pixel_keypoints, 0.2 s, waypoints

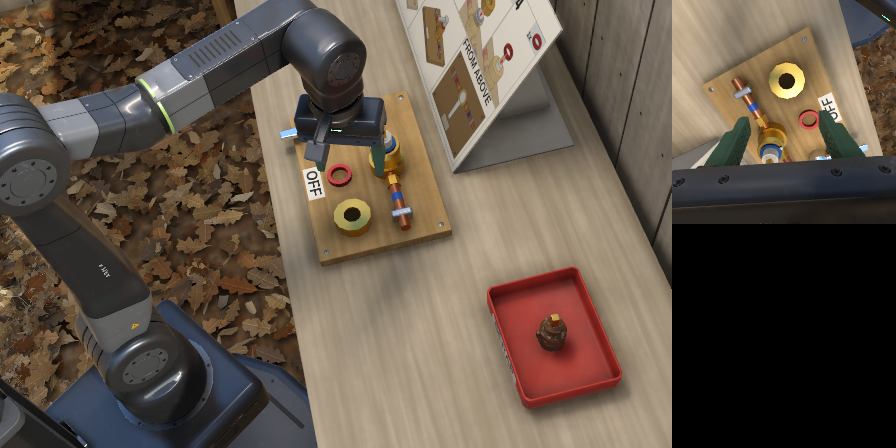R 20 -85 1180, 14 52 84, -97 -8 21, 72. Base. Camera 1090, -14 -52 -84

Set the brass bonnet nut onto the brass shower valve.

R498373525541444527478453519 B500500500
